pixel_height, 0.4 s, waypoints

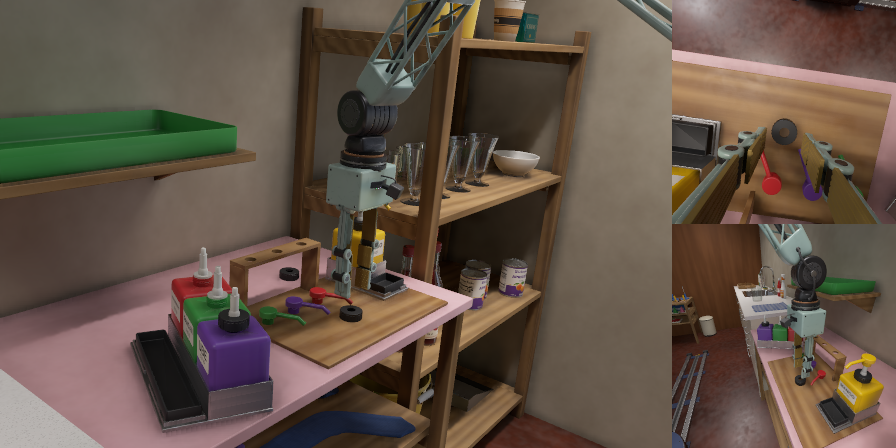R 71 490 1238, 0 100 0, -62 0 -78, 55. Base. Camera 580, 2 29 96, 100 -7 0

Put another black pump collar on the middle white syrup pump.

R351304036500500500500 B500500500
